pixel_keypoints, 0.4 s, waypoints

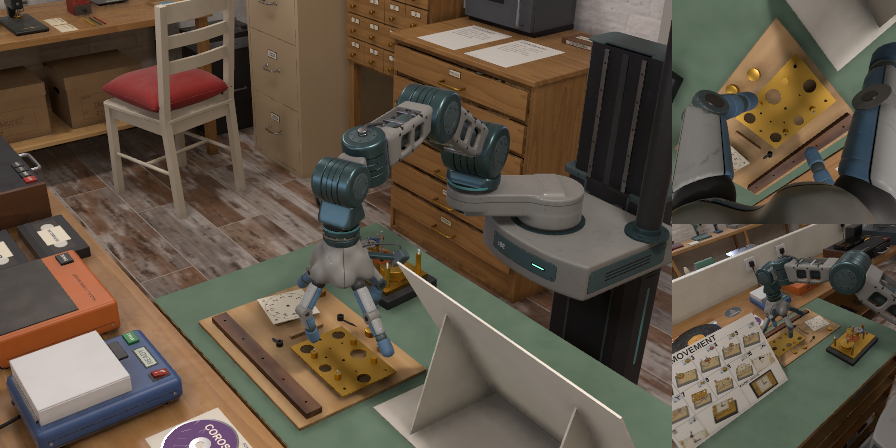R 11 165 1406, 1 88 47, -82 28 -50, 96, tips 0 -57 158, 124 0 138, 0 57 158, -124 0 138. Base. Camera 1725, -1 -88 -47

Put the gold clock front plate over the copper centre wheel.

R505603522534673521476709520t500500500i500500500m500501500r501500501 B500500500
